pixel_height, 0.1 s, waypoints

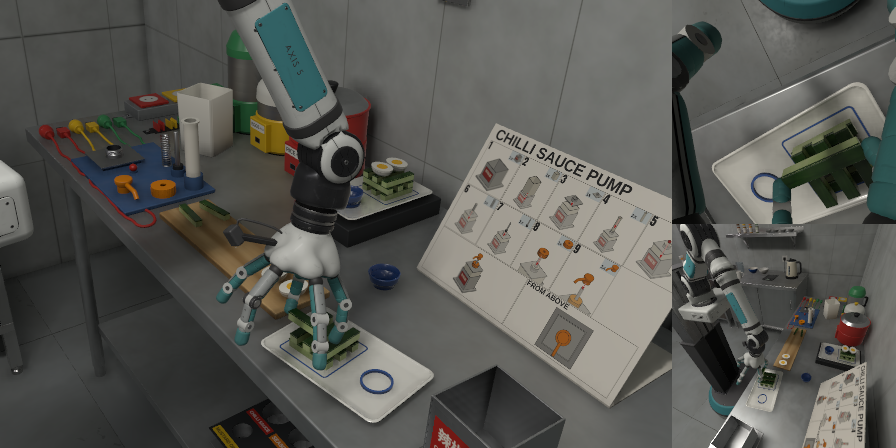R -42 579 745, -21 95 -23, 65 31 69, 136, tips 0 -77 148, 97 -32 140, 46 60 147, -46 59 147, -97 -32 141. Camera 672, 3 48 87, 100 -5 0

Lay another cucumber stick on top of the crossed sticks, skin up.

R283330084500500500497t500500500i500500500m497499500r503499500l500500500
